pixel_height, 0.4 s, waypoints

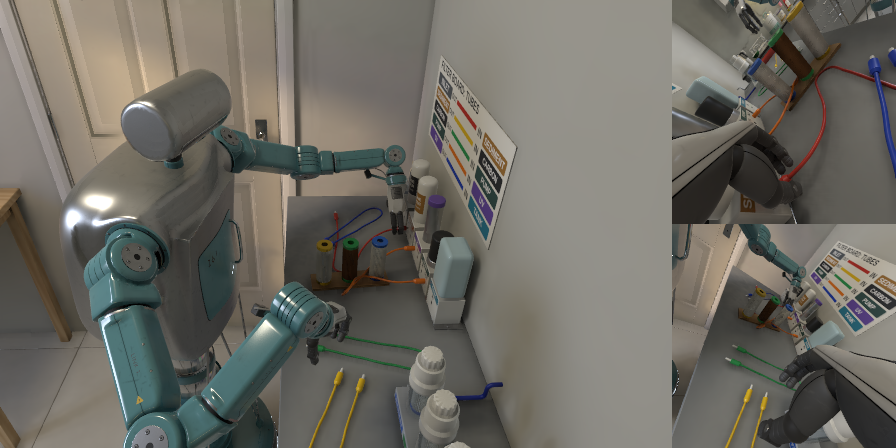R 6 743 627, 0 100 -1, 55 1 83, 58, tips 15 10 124, 21 83 125, 4 83 125. L 219 885 1230, 12 99 1, -6 0 100, 22, tips 15 -28 125, 21 -65 125, 4 -65 126. Base. Camera 928, 2 58 81, 100 -3 0

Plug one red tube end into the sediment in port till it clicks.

R325345184500499500501t500500500i500500500m499500500 L394227042500500500492t500493500i500504500m500506500 B500501500
